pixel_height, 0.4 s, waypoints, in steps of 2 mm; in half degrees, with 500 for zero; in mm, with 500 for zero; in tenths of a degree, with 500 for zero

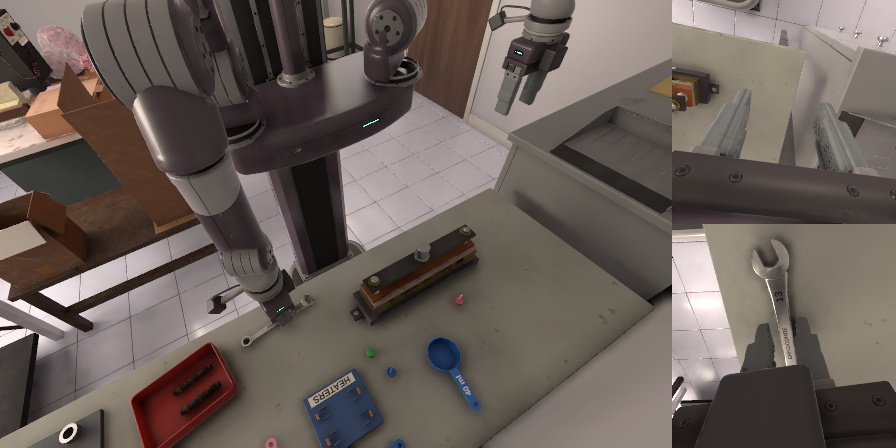R -168 591 267, 0 100 1, 59 1 -80, 23. L 343 344 598, -1 100 1, 87 1 48, 60. Base. Camera 1436, -7 76 65, 100 9 0

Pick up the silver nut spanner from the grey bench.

R282315416499501500499 L514101546 B500500500
